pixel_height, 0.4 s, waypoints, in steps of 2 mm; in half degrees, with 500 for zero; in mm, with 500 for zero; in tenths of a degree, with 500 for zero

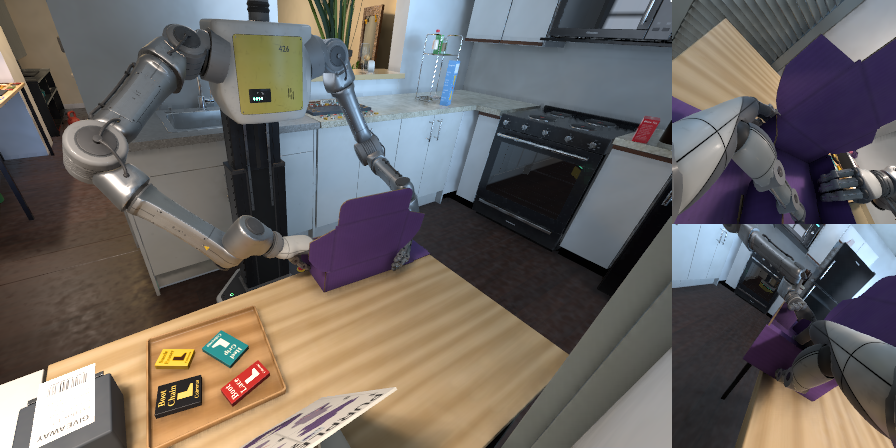R -50 568 667, 25 96 14, 84 -29 45, 5, tips 19 50 132, 24 71 134, 6 72 134, -11 73 131. L 158 531 738, -85 10 -52, -53 -21 82, 104, tips 7 24 127, 26 -124 130, 6 -126 134, -13 -124 128. Base. Camera 1397, 3 53 85, 100 -5 0

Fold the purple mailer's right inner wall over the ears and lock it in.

R309266415500500500495t501522489i500491498m500496499r500496499 L390241438513504504500t500500500i500499500m500500500r500500500 B500500500
